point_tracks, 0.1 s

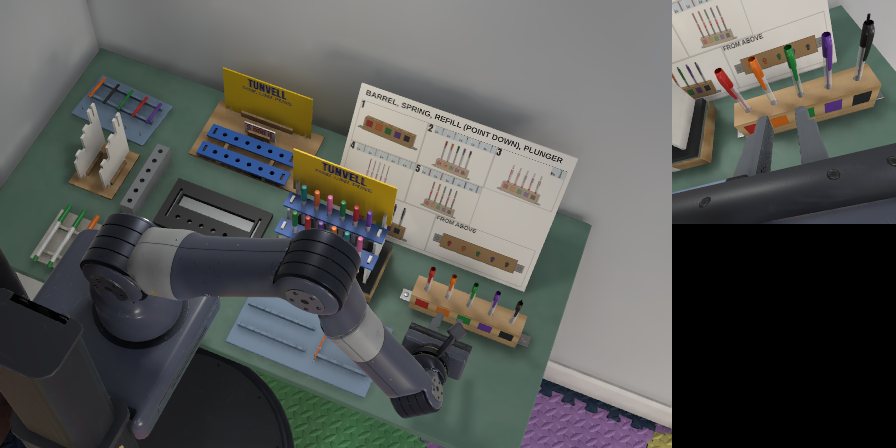R 199 176 1722, 32 -41 85, 92 36 -17, 24. Base. Camera 1689, 4 -51 -86
0: (430.8, 357.8, 1.619)
1: (435.3, 317.4, 1.725)
2: (458.7, 326.8, 1.718)
base: (0.000, 0.000, 0.000)

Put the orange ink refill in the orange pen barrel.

0: (408.1, 344.0, 1.625)
1: (409.1, 315.9, 1.741)
2: (432.2, 325.2, 1.734)
